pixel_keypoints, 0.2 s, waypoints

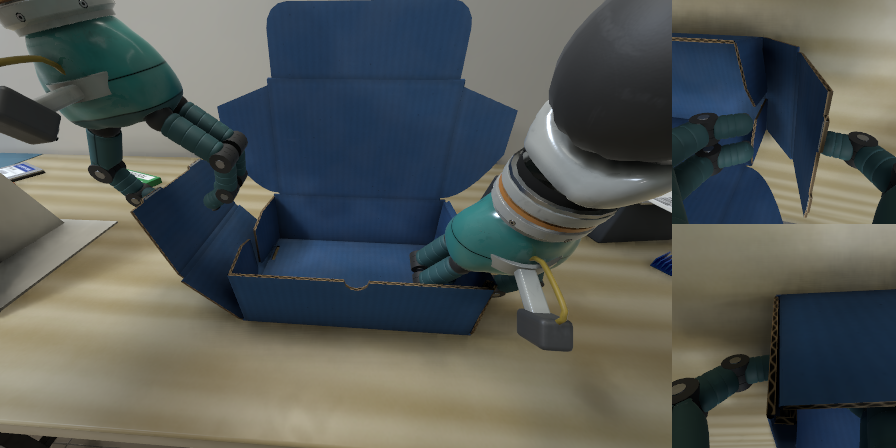R 137 75 296, 2 58 81, -100 -4 5, 5, tips 0 -11 128, 12 11 131, -12 11 130. L -142 -21 265, 18 71 68, -98 7 18, 44, tips 0 31 130, 12 -30 130, -12 -30 130. Base. Head 0 34. Camera 1046, 0 -82 -57

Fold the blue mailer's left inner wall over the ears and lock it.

R676508501629598501611597500t500507495i500494497m500496498 L225246483294454486348452504t500500500i500500500m500500500 B500500500 E501500
